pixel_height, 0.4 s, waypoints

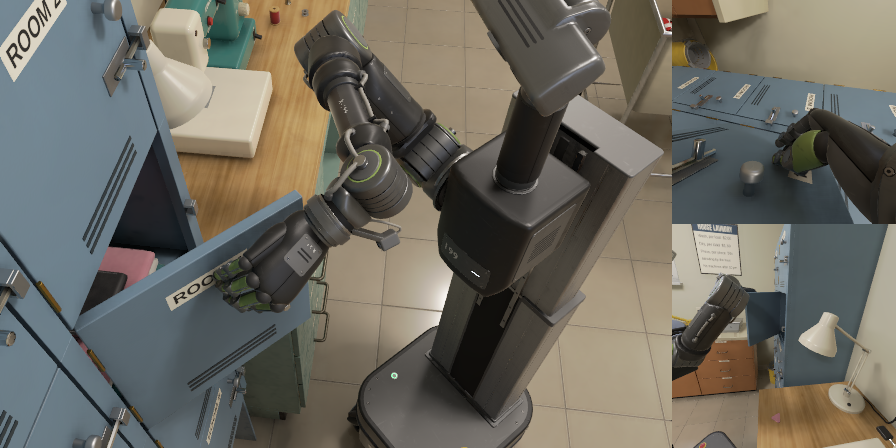R -114 642 383, -75 63 19, -31 -7 -95, 6, tips 16 39 113, 25 61 112, 6 61 114, -11 61 112, -27 63 99. Camera 1053, 0 80 60, 100 0 0

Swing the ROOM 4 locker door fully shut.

R182284307543488522501t500500500i500501500m500500500r500500500l500500500
